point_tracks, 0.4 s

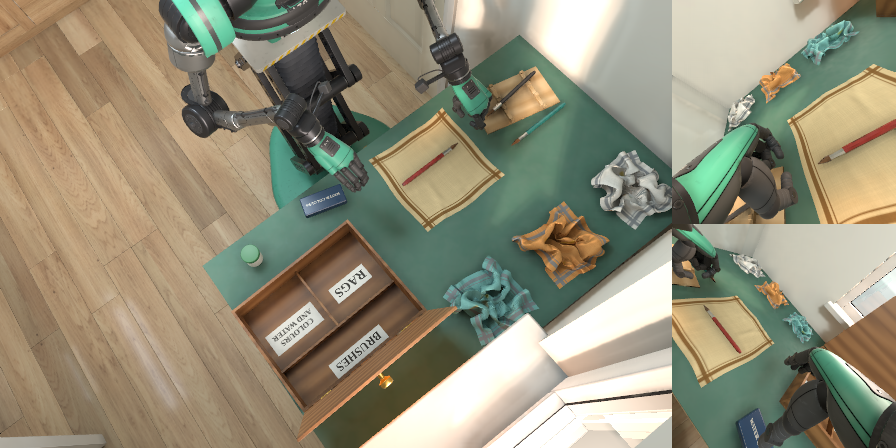R 20 -138 1370, 13 34 93, 82 48 -29, 96, tips 15 -12 123, 21 106 124, 4 106 125, -13 107 122, -28 104 102. L 345 -271 1469, 13 33 94, -66 -67 33, 11, tips 18 -29 106, 18 -65 108, 7 -44 74, -10 -41 66, -21 -39 59. Base. Camera 2203, -12 -33 -93
0: (337.1, 143.4, 1.258)
1: (323.8, 156.1, 1.387)
2: (363.1, 177.7, 1.353)
3: (0.015, -0.012, 0.123)
4: (0.021, 0.106, 0.124)
5: (0.004, 0.106, 0.125)
6: (-0.013, 0.107, 0.122)
7: (-0.028, 0.104, 0.102)
10: (470.7, 95.1, 1.357)
11: (462.0, 116.3, 1.474)
12: (470.6, 123.4, 1.464)
13: (0.018, -0.029, 0.106)
14: (0.018, -0.065, 0.108)
15: (0.007, -0.044, 0.074)
16: (-0.010, -0.041, 0.066)
17: (-0.021, -0.039, 0.059)
base: (0.000, 0.000, 0.000)

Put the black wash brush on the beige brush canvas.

0: (337.2, 143.3, 1.258)
1: (323.8, 156.1, 1.387)
2: (363.1, 177.6, 1.353)
10: (495.8, 72.9, 1.365)
11: (485.0, 95.7, 1.482)
12: (494.2, 102.8, 1.472)
13: (0.018, -0.028, 0.106)
15: (0.006, -0.044, 0.074)
16: (-0.010, -0.041, 0.065)
17: (-0.021, -0.040, 0.059)
